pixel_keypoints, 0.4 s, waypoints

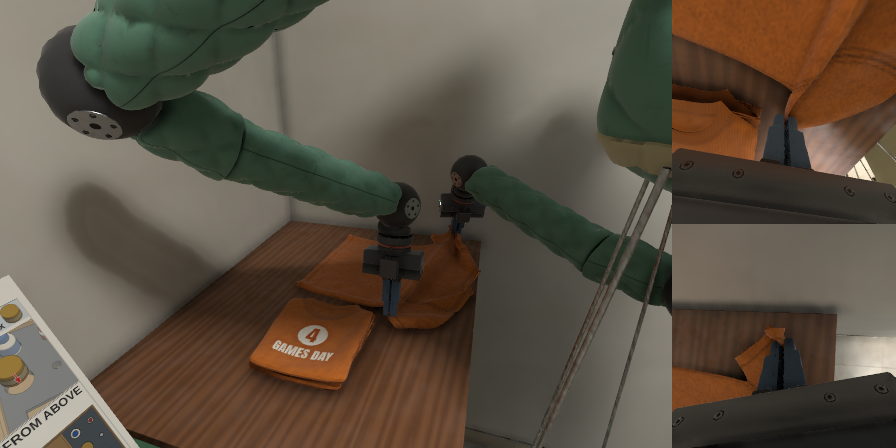R 338 15 1126, 7 66 74, 99 1 -10, 3. L 108 168 796, -3 98 20, 94 10 -34, 3. Base. Camera 501, -4 -93 -38

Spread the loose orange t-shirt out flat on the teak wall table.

R625462499616506500622506501 L557539498559628496545624499 B500500501
